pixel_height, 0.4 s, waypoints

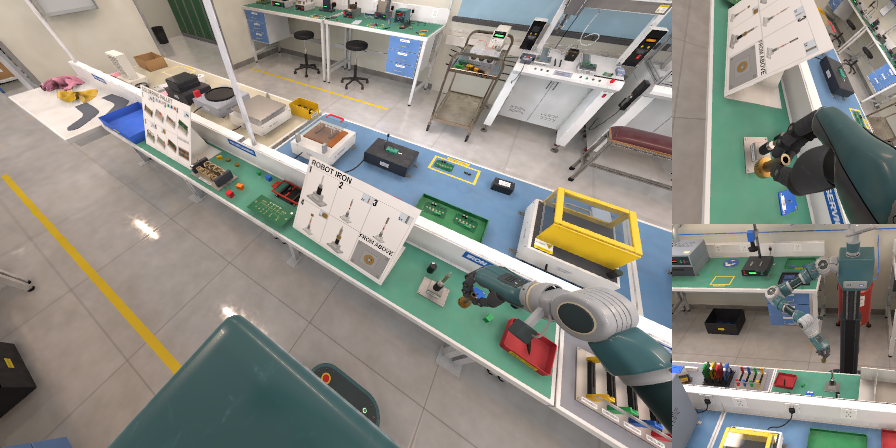R 337 553 187, 0 100 0, -38 0 92, 6, tips 15 37 124, 23 57 125, 6 58 125, -10 42 57, -22 42 51. Base. Camera 756, 0 80 60, 100 0 0

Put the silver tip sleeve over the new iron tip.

R465267227500482500494t499510497i499496499m500494498r500500500l501499501 B500500500
